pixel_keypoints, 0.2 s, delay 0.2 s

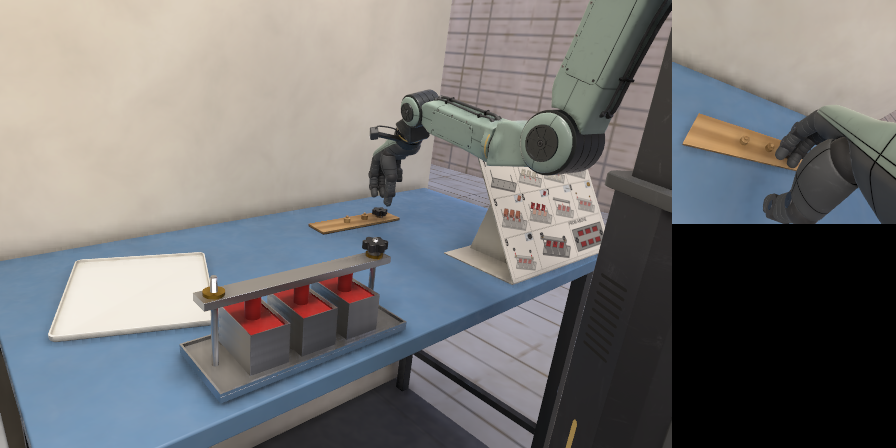R 118 -74 1254, -7 94 35, -23 -35 91, 48, tips 19 23 149, 31 89 150, 8 90 150, -13 49 80. Base. Camera 448, 6 -94 -33

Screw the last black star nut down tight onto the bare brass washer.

R550389576548460579542450571t500500500r500500500 B500500500
